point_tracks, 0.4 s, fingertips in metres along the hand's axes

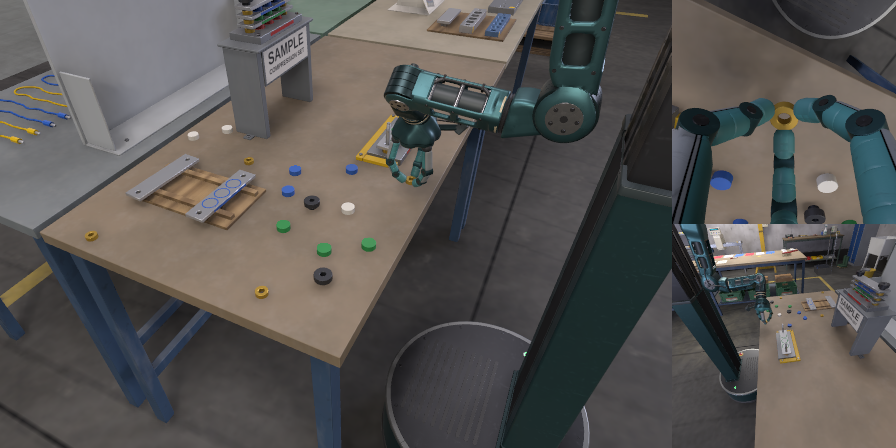R 165 -105 1033, 2 76 65, -53 56 -64, 19, tips 0 -18 153, 16 9 152, -16 9 153. Base. Camera 1442, -2 -76 -65
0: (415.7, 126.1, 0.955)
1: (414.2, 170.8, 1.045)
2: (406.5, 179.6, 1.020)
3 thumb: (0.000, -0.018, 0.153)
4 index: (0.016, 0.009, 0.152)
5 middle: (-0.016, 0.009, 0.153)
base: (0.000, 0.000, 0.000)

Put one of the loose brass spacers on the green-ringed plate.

0: (416.4, 86.1, 0.989)
1: (413.6, 134.2, 1.075)
2: (408.7, 138.8, 1.059)
3 thumb: (0.000, -0.012, 0.150)
4 index: (0.008, 0.004, 0.149)
5 middle: (-0.008, 0.004, 0.149)
